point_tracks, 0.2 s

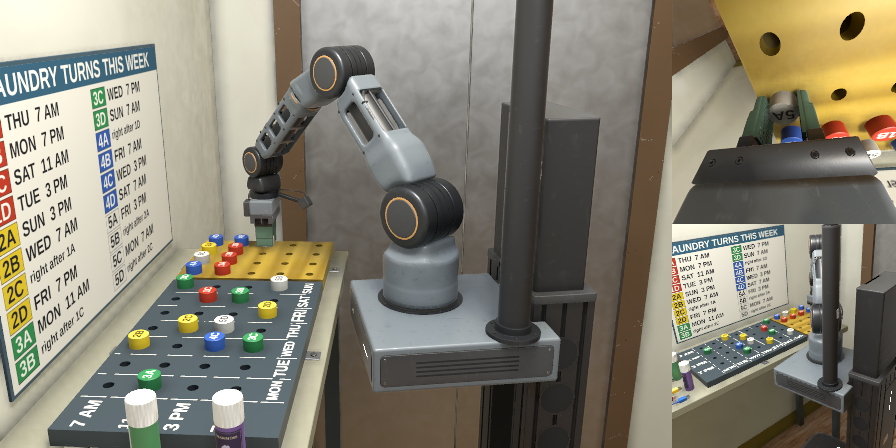R -164 34 1603, 1 96 30, -9 30 -95, 32. Base. Camera 540, -2 -96 -29
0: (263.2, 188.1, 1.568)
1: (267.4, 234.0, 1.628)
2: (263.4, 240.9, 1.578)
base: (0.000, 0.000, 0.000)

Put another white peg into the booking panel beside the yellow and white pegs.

0: (262.9, 185.4, 1.565)
1: (266.0, 233.6, 1.610)
2: (264.4, 236.2, 1.591)
